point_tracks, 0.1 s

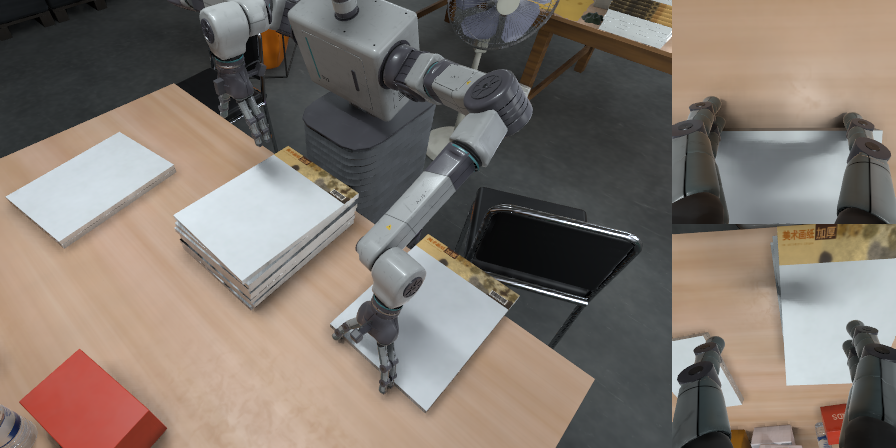R -224 -237 1014, -1 65 76, 72 53 -45, 126, tips 0 -75 146, 12 74 147, -12 74 147. L 53 283 891, -26 81 52, -67 -54 50, 126, tips 0 75 146, 12 -74 147, -12 -74 147. Camera 878, 1 -65 -76
0: (232.6, 77.9, 0.923)
1: (223.1, 111.0, 1.047)
2: (260.9, 137.2, 0.981)
3: (0.000, -0.075, 0.146)
4: (0.012, 0.074, 0.147)
5: (-0.012, 0.074, 0.147)
10: (378.5, 317.9, 0.829)
11: (336.9, 334.1, 0.928)
12: (385.8, 383.0, 0.854)
13: (0.000, 0.075, 0.146)
14: (0.012, -0.074, 0.147)
15: (-0.012, -0.074, 0.147)

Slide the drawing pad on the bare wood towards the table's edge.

0: (232.8, 77.7, 0.923)
1: (223.2, 110.8, 1.046)
2: (261.0, 137.0, 0.981)
10: (386.7, 307.4, 0.840)
11: (348.1, 321.7, 0.947)
12: (397.1, 368.6, 0.876)
13: (0.000, 0.075, 0.145)
